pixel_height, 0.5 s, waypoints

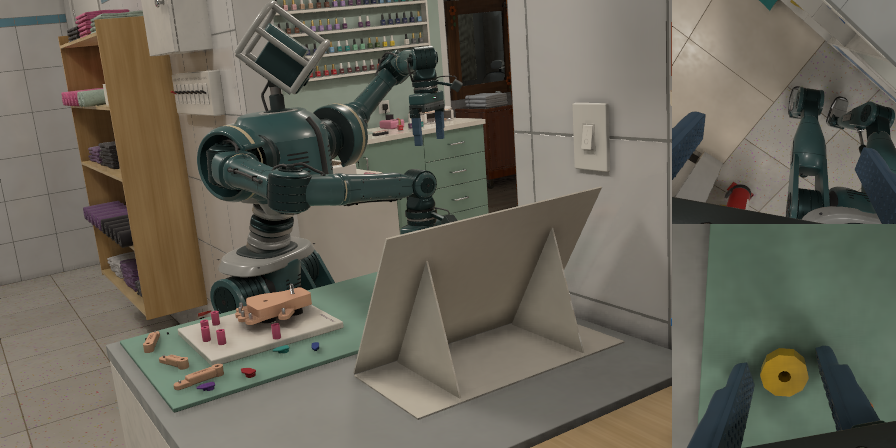R 148 506 1593, 0 100 -1, -61 -1 -79, 47. L 226 251 1996, 0 100 0, -58 0 -81, 110. Base. Camera 529, -2 22 97, 99 11 0

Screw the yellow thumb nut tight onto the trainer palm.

R425275023500500500453 L429137278 B500500500
